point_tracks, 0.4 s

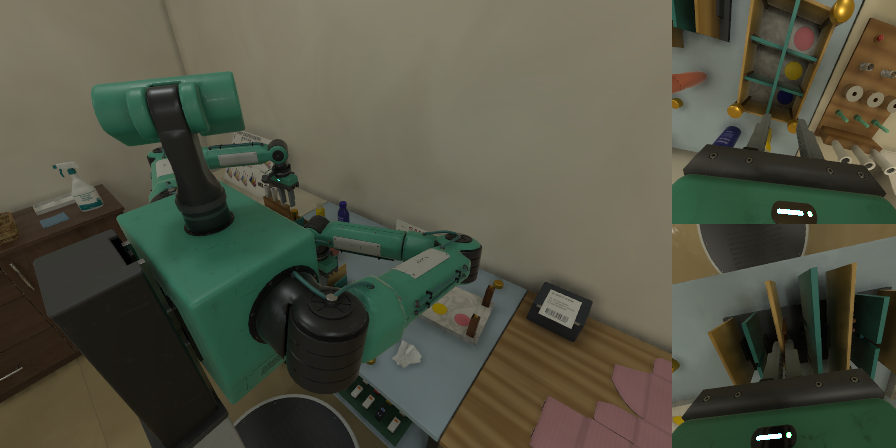R -44 191 977, 5 82 57, -72 -37 59, 5. L -188 -88 1202, 8 81 58, -78 -31 55, 38. Base. Camera 772, -6 -82 -56
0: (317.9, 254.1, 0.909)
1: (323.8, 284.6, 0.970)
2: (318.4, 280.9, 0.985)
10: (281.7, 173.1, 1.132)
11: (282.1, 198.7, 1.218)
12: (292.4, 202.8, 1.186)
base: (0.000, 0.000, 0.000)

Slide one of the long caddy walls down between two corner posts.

0: (317.5, 251.4, 0.904)
1: (323.0, 282.0, 0.966)
2: (318.6, 278.9, 0.978)
